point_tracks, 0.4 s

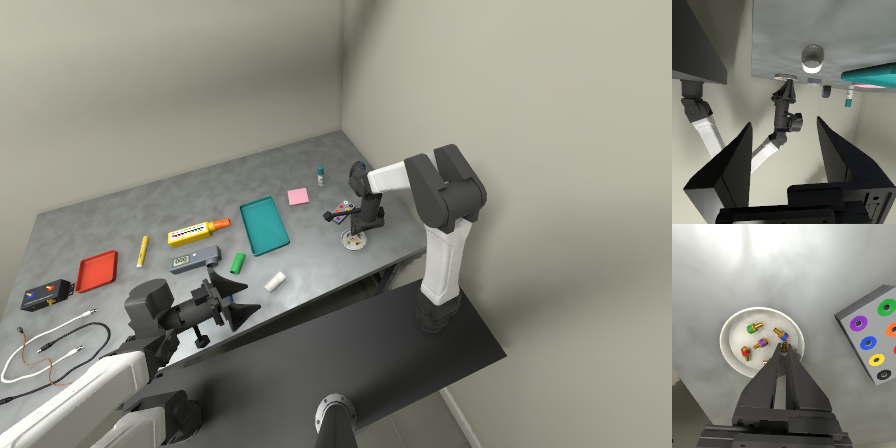R 60 30 802, 0 57 82, -17 -81 56, 8. L -224 191 585, 75 -30 59, -65 -49 58, 75. Camera 695, 0 -56 -83
0: (354.4, 210.8, 0.703)
1: (352.8, 234.8, 0.794)
2: (351.2, 228.2, 0.810)
10: (197.1, 322.5, 0.515)
11: (241.2, 284.8, 0.613)
12: (256.8, 309.9, 0.557)

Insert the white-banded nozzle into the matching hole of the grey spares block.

0: (363.5, 198.3, 0.700)
1: (355.1, 225.0, 0.785)
2: (353.2, 219.5, 0.800)
